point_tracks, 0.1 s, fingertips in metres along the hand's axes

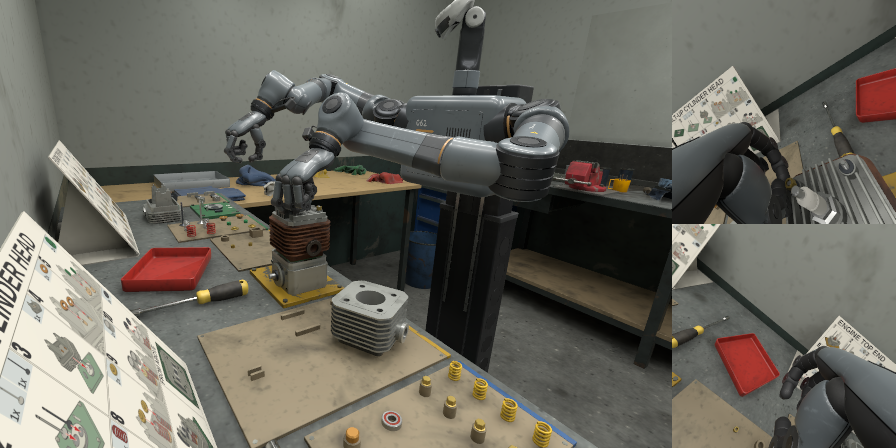R -242 -163 982, -3 95 30, -83 14 -54, 9, tips 17 28 107, 26 64 109, 6 43 74, -13 40 67. L -81 -17 736, -4 96 29, 66 -19 72, 0, tips 16 -45 106, 24 -53 108, 6 -45 63, -14 -43 56. Base. Camera 379, 4 -95 -29
0: (241.9, 114.9, 0.946)
1: (249.1, 161.6, 0.989)
2: (238.6, 162.2, 0.974)
3 thumb: (0.017, 0.028, 0.107)
4 index: (0.026, 0.064, 0.109)
5 middle: (0.006, 0.043, 0.074)
6 ring: (-0.013, 0.040, 0.067)
10: (295.0, 153.6, 0.701)
11: (298.1, 213.6, 0.743)
12: (290.7, 215.3, 0.729)
13 thumb: (0.016, -0.045, 0.106)
14 index: (0.024, -0.053, 0.108)
15 middle: (0.006, -0.045, 0.063)
16 ring: (-0.014, -0.043, 0.056)
base: (0.000, 0.000, 0.000)

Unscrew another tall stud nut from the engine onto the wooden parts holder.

0: (241.9, 114.9, 0.947)
1: (249.1, 161.5, 0.990)
2: (238.6, 162.1, 0.974)
3 thumb: (0.018, 0.027, 0.107)
6 ring: (-0.013, 0.040, 0.066)
10: (293.7, 153.4, 0.704)
11: (298.1, 213.2, 0.746)
12: (289.4, 214.6, 0.734)
13 thumb: (0.017, -0.039, 0.106)
14 index: (0.024, -0.056, 0.107)
15 middle: (0.006, -0.044, 0.070)
16 ring: (-0.014, -0.041, 0.062)
